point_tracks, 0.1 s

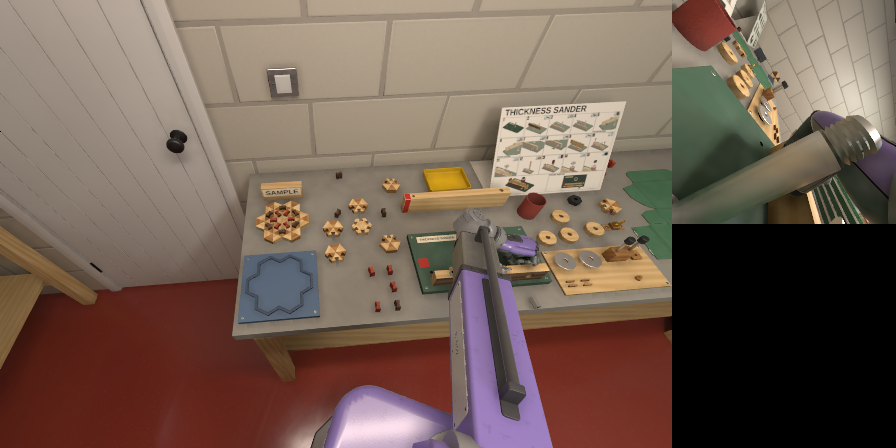R 543 118 896, 42 79 45, 90 -29 -33, 0, tips 15 34 121, 16 62 122, 6 35 84, -8 31 75, -17 31 67. Base. Camera 831, 0 -60 -80
0: (516.6, 231.5, 0.843)
1: (519.5, 264.7, 0.900)
2: (527.1, 263.0, 0.893)
3: (0.015, 0.034, 0.121)
4: (0.016, 0.062, 0.122)
5: (0.006, 0.035, 0.084)
6: (-0.008, 0.031, 0.075)
7: (-0.017, 0.031, 0.067)
base: (0.000, 0.000, 0.000)

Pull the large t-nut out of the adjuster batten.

0: (531.0, 229.8, 0.836)
1: (520.6, 265.4, 0.896)
2: (527.9, 264.6, 0.894)
3: (0.017, 0.041, 0.119)
4: (0.017, 0.055, 0.121)
5: (0.006, 0.033, 0.080)
6: (-0.008, 0.030, 0.071)
7: (-0.016, 0.030, 0.063)
